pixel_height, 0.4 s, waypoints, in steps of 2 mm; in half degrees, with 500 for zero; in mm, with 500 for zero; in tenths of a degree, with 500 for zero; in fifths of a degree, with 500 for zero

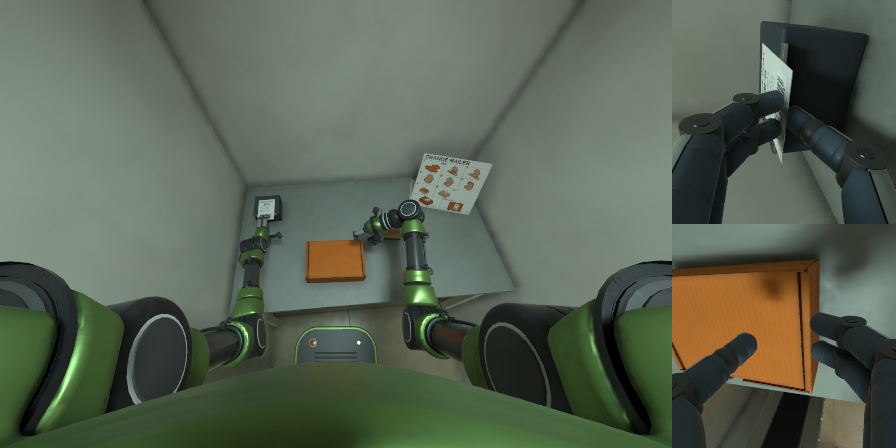R 112 812 392, -31 95 -1, 95 31 4, 39, tips 0 -29 145, 12 27 147, -12 27 147. L -324 887 534, -10 26 96, 2 97 -26, 0, tips 0 8 146, 12 -8 148, -12 -8 147. Base. Head 0 60. Camera 1743, 0 87 50, 100 0 0

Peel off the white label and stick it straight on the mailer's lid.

R363239466500500500501t500499500i500500500m500501500 L265218428t500472482i500525487m500520489
